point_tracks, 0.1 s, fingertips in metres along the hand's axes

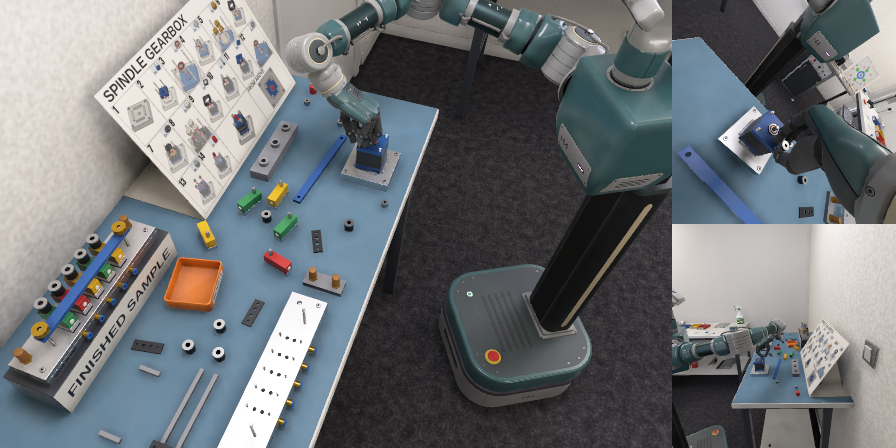R 50 -185 1162, -2 70 71, 99 13 -11, 8, tips 16 35 124, 24 57 125, 6 60 125, -10 41 59, -21 40 54. Base. Camera 915, 0 -61 -79
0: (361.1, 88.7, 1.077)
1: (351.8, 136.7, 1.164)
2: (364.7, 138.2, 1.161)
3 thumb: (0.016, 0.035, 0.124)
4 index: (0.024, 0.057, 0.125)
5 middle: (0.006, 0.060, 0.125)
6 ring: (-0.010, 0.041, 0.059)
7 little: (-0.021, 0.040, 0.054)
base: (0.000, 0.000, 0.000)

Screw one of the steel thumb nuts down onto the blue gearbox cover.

0: (361.0, 86.1, 1.071)
1: (353.6, 134.8, 1.158)
2: (362.8, 135.9, 1.156)
3 thumb: (0.016, 0.039, 0.123)
4 index: (0.023, 0.055, 0.125)
5 middle: (0.006, 0.058, 0.124)
6 ring: (-0.010, 0.042, 0.058)
7 little: (-0.021, 0.041, 0.053)
